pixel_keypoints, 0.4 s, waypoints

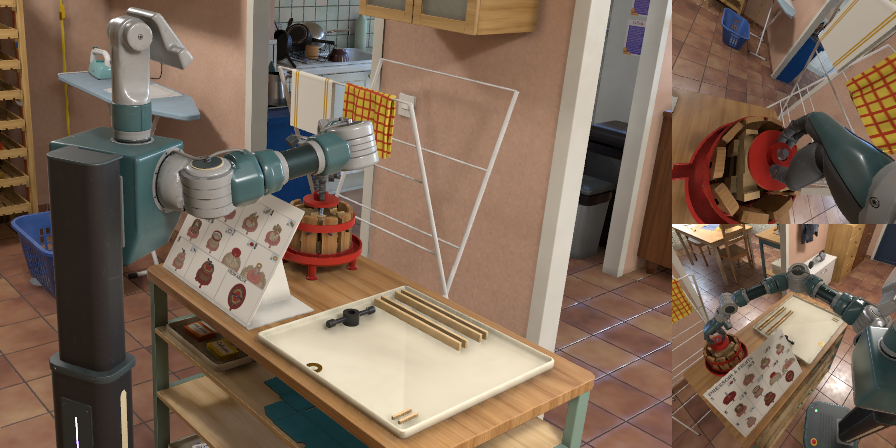R -40 -83 2228, -3 93 36, -13 -36 92, 30, tips 16 24 124, 23 69 125, 6 69 125, -10 43 56, -22 42 51. Base. Camera 903, 5 -94 -35

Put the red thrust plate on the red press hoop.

R485393501485461505483454498t501534487i498481494m500484494r500500500l500500500 B500500500
